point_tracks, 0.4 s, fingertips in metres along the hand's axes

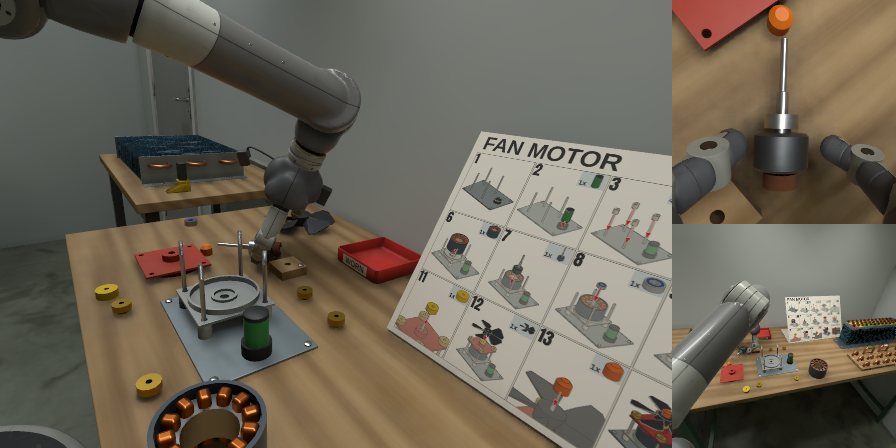R -131 30 715, -44 76 48, 11 -49 87, 56, tips 0 -41 176, 30 124 157, 0 39 178, -30 123 159. Camera 1111, 5 -94 -33
0: (289.5, 187.3, 0.658)
1: (259.0, 250.3, 0.682)
2: (270.0, 229.0, 0.748)
3 thumb: (0.000, -0.041, 0.176)
4 index: (0.030, 0.124, 0.157)
5 middle: (0.000, 0.039, 0.178)
6 ring: (-0.030, 0.123, 0.159)

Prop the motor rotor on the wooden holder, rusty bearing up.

0: (288.9, 191.6, 0.660)
1: (258.9, 254.0, 0.686)
2: (269.7, 232.9, 0.750)
3 thumb: (0.000, -0.038, 0.176)
4 index: (0.030, 0.125, 0.157)
5 middle: (0.000, 0.036, 0.178)
6 ring: (-0.030, 0.125, 0.157)
